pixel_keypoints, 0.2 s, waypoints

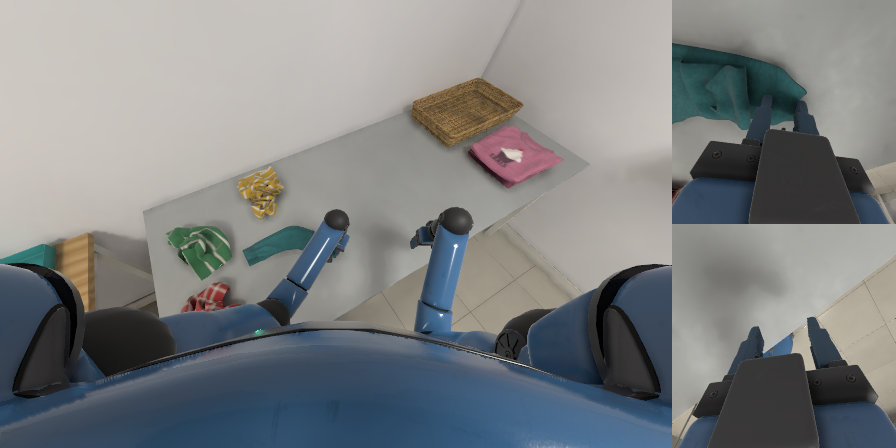R 302 70 776, 0 34 94, 100 0 0, 60. L -11 99 874, -6 48 88, 91 39 -15, 32. Base. Head 0 60. Camera 1626, 0 -50 -87

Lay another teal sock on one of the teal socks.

R600513500 L498516503502540502490532502 B500500500
